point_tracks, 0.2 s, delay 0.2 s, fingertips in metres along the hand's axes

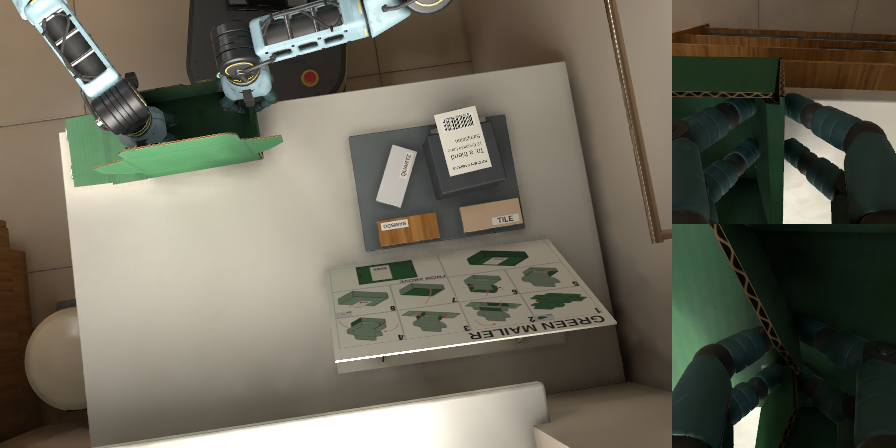R -340 -159 1344, -1 11 99, 98 -19 3, 0, tips 18 -1 130, 19 13 128, -19 9 129, -19 -6 128. L -153 -232 1322, 1 17 99, 99 -17 2, 13, tips 19 5 129, 19 -24 129, -19 -24 129, -19 5 129. Base. Camera 2134, 0 -12 -99
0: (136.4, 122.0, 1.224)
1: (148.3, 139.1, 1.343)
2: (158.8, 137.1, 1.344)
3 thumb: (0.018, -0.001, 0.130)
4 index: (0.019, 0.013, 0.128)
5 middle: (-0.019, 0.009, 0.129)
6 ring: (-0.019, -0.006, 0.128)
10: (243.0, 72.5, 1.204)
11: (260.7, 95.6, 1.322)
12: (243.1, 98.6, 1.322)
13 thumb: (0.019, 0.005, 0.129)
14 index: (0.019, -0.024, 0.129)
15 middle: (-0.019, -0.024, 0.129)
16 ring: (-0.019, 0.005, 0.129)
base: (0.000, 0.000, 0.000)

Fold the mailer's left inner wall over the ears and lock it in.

0: (138.4, 123.3, 1.236)
1: (150.4, 140.1, 1.355)
2: (160.9, 138.2, 1.355)
3 thumb: (0.020, 0.009, 0.126)
4 index: (0.019, -0.004, 0.120)
5 middle: (-0.019, -0.004, 0.123)
6 ring: (-0.019, 0.004, 0.123)
10: (241.4, 73.2, 1.203)
11: (255.7, 96.8, 1.321)
12: (244.9, 98.5, 1.321)
13 thumb: (0.019, -0.017, 0.114)
14 index: (0.019, 0.005, 0.117)
15 middle: (-0.019, 0.007, 0.116)
16 ring: (-0.019, -0.027, 0.104)
